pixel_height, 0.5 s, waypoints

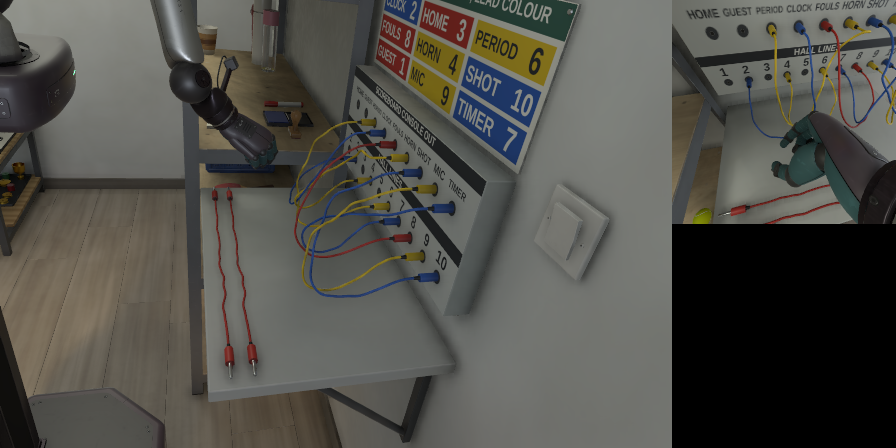R -115 437 994, 4 82 57, 96 13 -25, 13, tips 15 27 124, 15 67 125, 6 43 74, -10 40 66, -22 39 60. Base. Camera 607, 7 51 86, 99 -13 0

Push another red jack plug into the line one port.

R231179064502446487501t500500500i500500500m500500500r500500500l500500499 B500500500
